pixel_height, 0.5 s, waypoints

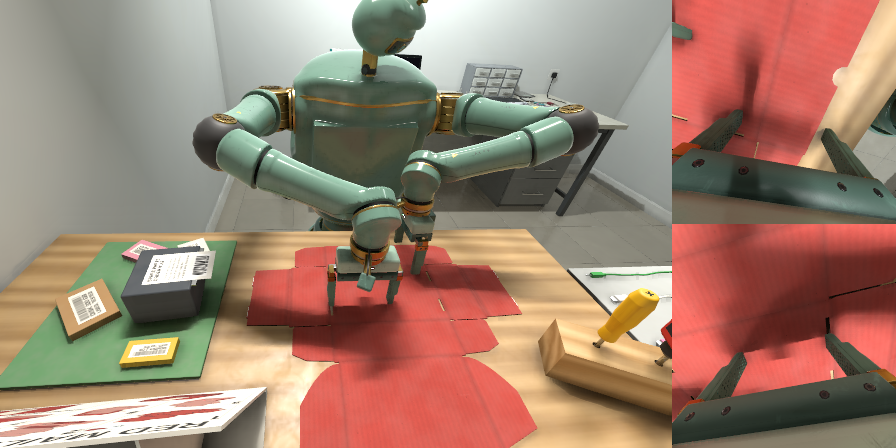R 77 483 410, 0 100 0, -100 0 -9, 110. L 197 482 554, 2 100 -5, -15 5 99, 110. Base. Camera 498, 3 59 81, 100 -5 0

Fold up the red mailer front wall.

R359301002501500502501 L407255014499500499501 B500500500
